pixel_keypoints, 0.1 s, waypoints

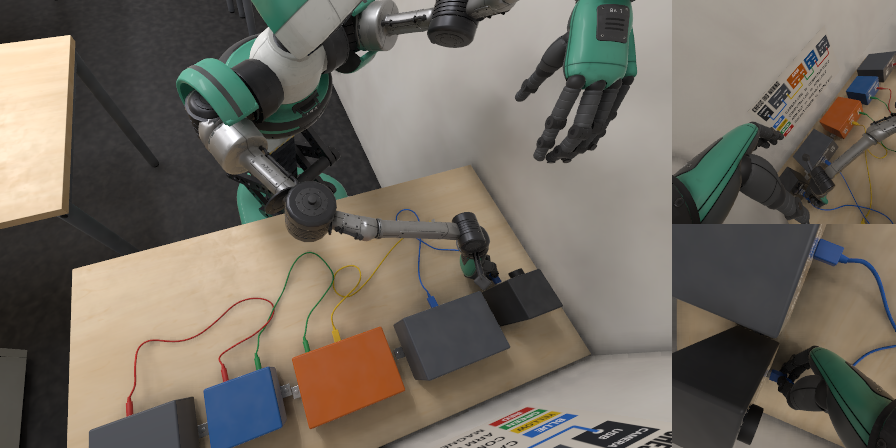R 410 119 768, 92 21 34, -40 48 78, 0, tips 21 59 117, 22 76 127, 3 71 126, -9 33 68, -20 34 62. L 272 -141 416, -7 51 86, 5 -86 51, 96, tips 15 12 123, 21 -106 124, 4 -106 125, -13 -107 122, -28 -104 102. Base. Camera 1516, 6 -44 -90

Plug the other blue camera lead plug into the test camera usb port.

R627560490665570498659575498t495495500i499482497m501496499r500500499l500500499 L768210503684307502709394502 B500500500
